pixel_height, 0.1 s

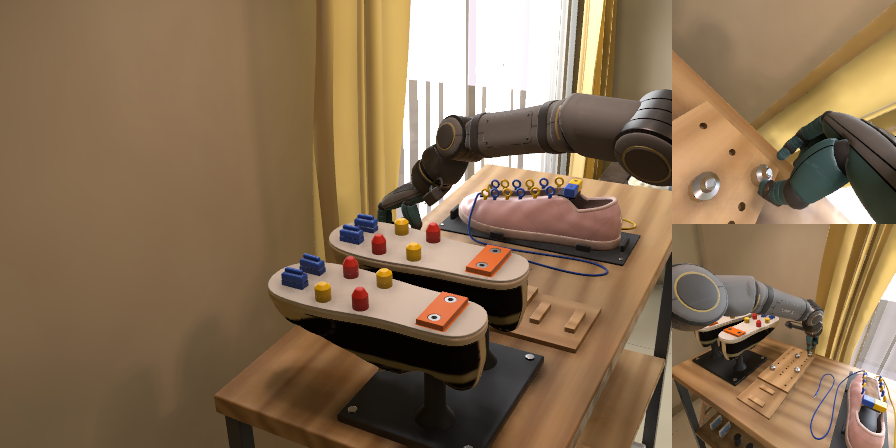R 70 562 1129, 0 100 0, -83 0 56, 16, tips 13 19 104, 13 59 105, 6 36 62. Base. Camera 612, -2 42 91, 100 6 0

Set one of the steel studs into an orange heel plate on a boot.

R399245044500501500501t500500500m500500500
